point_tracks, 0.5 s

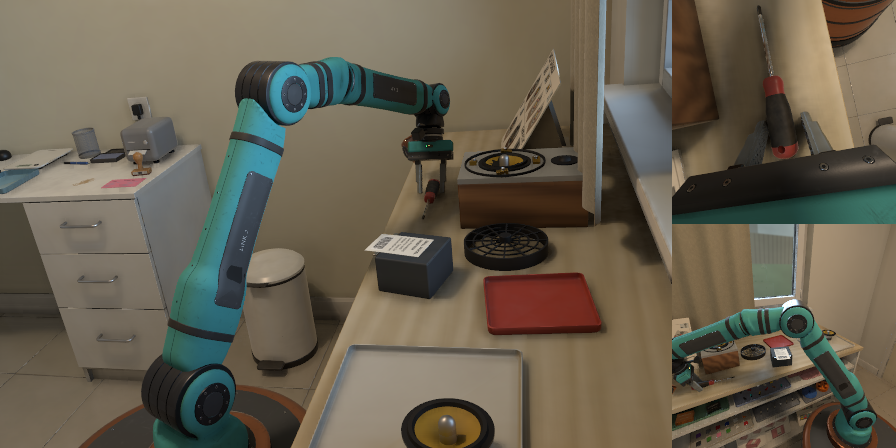R 244 -91 1713, 2 100 2, -96 1 28, 47. Camera 641, -13 -91 -39
0: (429.5, 140.7, 1.710)
1: (443.3, 187.2, 1.703)
2: (417.3, 187.9, 1.722)

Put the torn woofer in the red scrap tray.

0: (428.3, 127.0, 1.694)
1: (442.5, 174.0, 1.690)
2: (416.3, 174.9, 1.709)
